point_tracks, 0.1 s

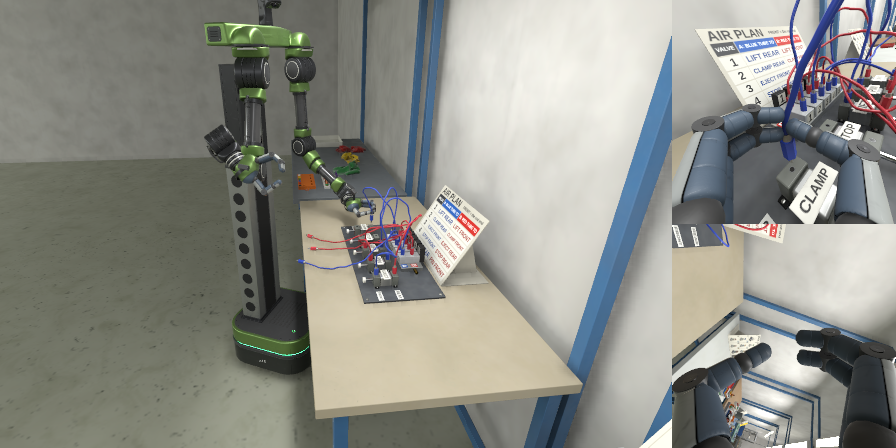R -164 -148 1187, 97 22 -9, 21 -98 -3, 24, tips 0 -21 130, 12 20 130, -12 20 131. L 175 -58 1806, 76 31 -58, -64 52 -56, 1, tips 0 10 129, 12 -8 130, -12 -7 131. Base. Camera 804, 0 -91 -40
0: (245.7, 167.6, 1.197)
1: (280.9, 182.3, 1.188)
2: (283.8, 168.5, 1.186)
3: (0.000, -0.021, 0.130)
4: (0.012, 0.020, 0.130)
5: (-0.012, 0.020, 0.131)
10: (352.2, 203.5, 1.875)
11: (370.7, 211.8, 1.800)
12: (373.3, 209.7, 1.812)
13: (0.000, 0.010, 0.129)
14: (0.012, -0.008, 0.130)
15: (-0.012, -0.007, 0.131)
base: (0.000, 0.000, 0.000)

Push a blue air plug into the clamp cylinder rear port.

0: (245.7, 167.6, 1.197)
1: (280.9, 182.4, 1.187)
2: (283.8, 168.5, 1.186)
3: (0.000, -0.022, 0.129)
5: (-0.012, 0.020, 0.130)
10: (352.3, 205.7, 1.880)
11: (370.9, 213.6, 1.805)
12: (373.4, 211.5, 1.816)
13: (0.000, 0.004, 0.125)
14: (0.012, -0.003, 0.128)
15: (-0.012, -0.002, 0.128)
